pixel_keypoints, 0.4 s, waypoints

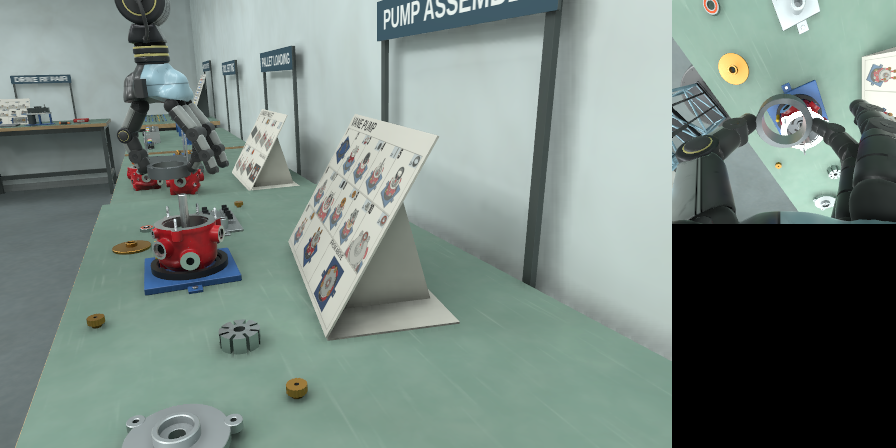R -315 -116 933, 5 95 30, 99 -1 -13, 71, tips 0 -48 176, 30 94 176, 0 46 178, -30 96 176. Base. Camera 338, -2 -96 -28

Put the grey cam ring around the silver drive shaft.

R334340432325444434365443433t500508498i500500500m500487498r500500500 B499500500
